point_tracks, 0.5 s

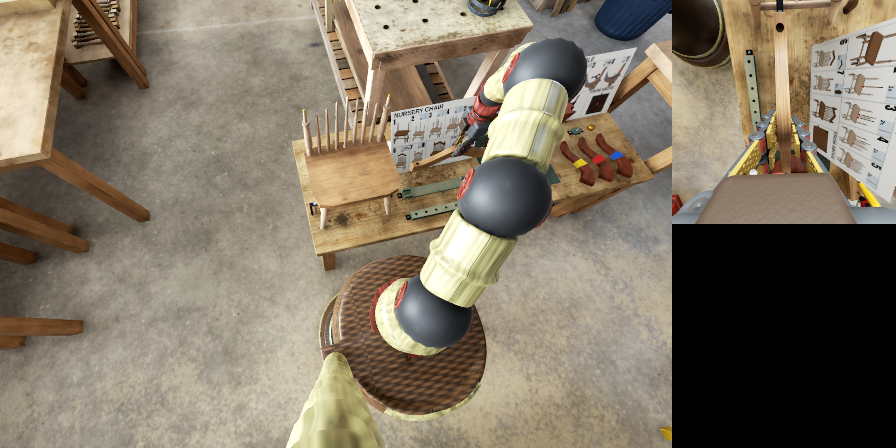R 460 -285 1095, 0 35 94, -23 -91 34, 20. Base. Camera 1236, 0 -36 -93
0: (470.7, 126.5, 0.983)
1: (458.8, 151.9, 1.088)
2: (454.8, 143.3, 1.102)
base: (0.000, 0.000, 0.000)

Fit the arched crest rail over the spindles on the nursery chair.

0: (466.2, 102.1, 0.883)
1: (452.4, 130.6, 0.992)
2: (450.2, 125.9, 0.999)
